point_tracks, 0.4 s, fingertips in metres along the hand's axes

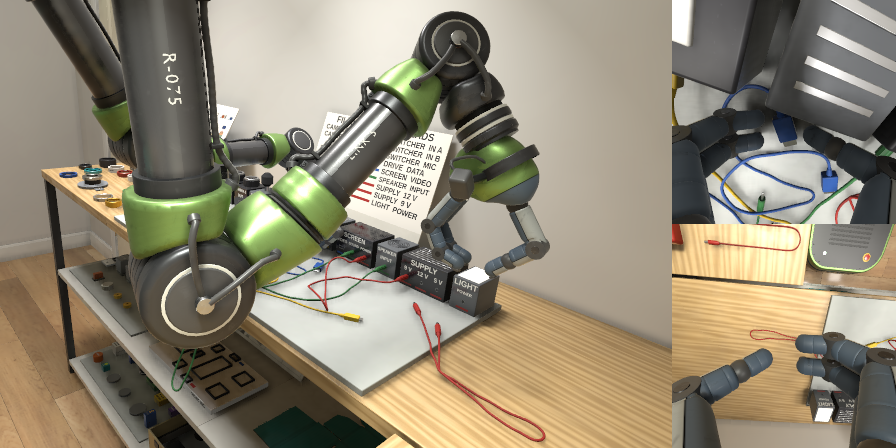R 158 54 541, -7 94 33, -81 -25 53, 20, tips 0 -19 130, 12 18 131, -12 18 131. L -54 54 1130, -8 94 33, 87 23 -45, 34, tips 0 26 130, 12 -25 131, -12 -25 131. Base. Camera 447, 7 -94 -33
0: (493.3, 166.9, 0.502)
1: (491.3, 275.9, 0.531)
2: (457.3, 265.3, 0.552)
3 thumb: (0.000, -0.019, 0.130)
4 index: (0.012, 0.018, 0.131)
5 middle: (-0.012, 0.018, 0.131)
10: (315.5, 197.1, 1.091)
11: (321.9, 248.5, 1.118)
12: (302.8, 242.9, 1.142)
13 thumb: (0.000, 0.026, 0.130)
14 index: (0.012, -0.025, 0.131)
15 middle: (-0.012, -0.025, 0.131)
base: (0.000, 0.000, 0.000)

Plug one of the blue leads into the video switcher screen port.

0: (493.2, 166.9, 0.502)
1: (491.3, 276.0, 0.530)
2: (457.1, 265.3, 0.552)
10: (314.8, 203.7, 1.096)
11: (321.3, 254.6, 1.123)
12: (302.3, 248.9, 1.147)
13 thumb: (0.000, 0.025, 0.130)
